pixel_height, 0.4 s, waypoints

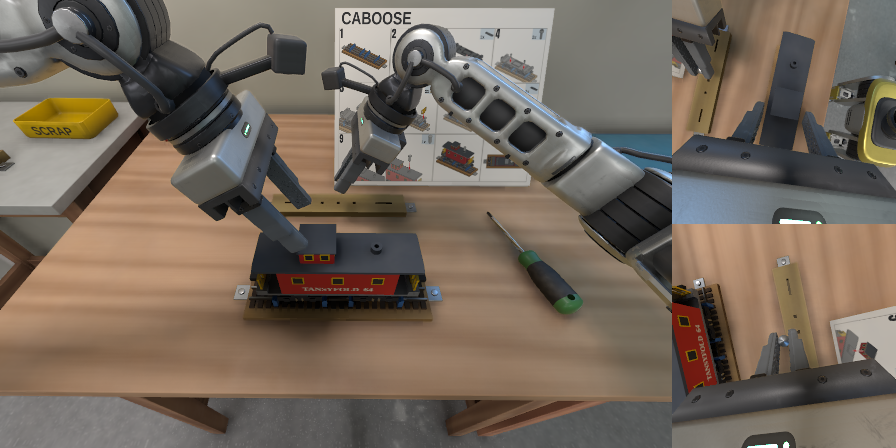R 11 303 369, -45 90 1, 1 0 100, 14. L -43 228 214, 49 87 -1, 0 -1 -100, 54. Base. Head 0 48. Camera 387, 0 74 67, 100 0 0

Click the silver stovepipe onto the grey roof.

R358183144500500500498 L255205170501497498500 B500500500 E498496
